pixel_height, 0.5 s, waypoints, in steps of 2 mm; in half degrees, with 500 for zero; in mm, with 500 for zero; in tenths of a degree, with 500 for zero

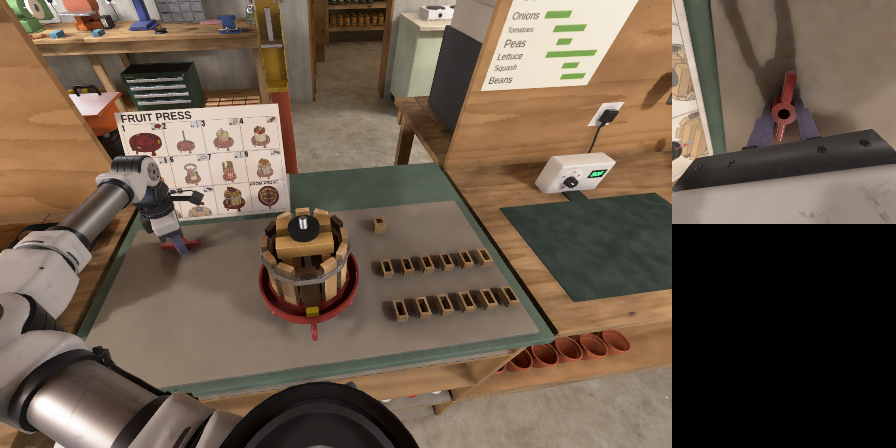R -399 557 467, 1 100 0, 53 0 -85, 29. Base. Camera 1469, 0 72 70, 100 0 0

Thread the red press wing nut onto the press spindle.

R178232480500500500489 B500500500
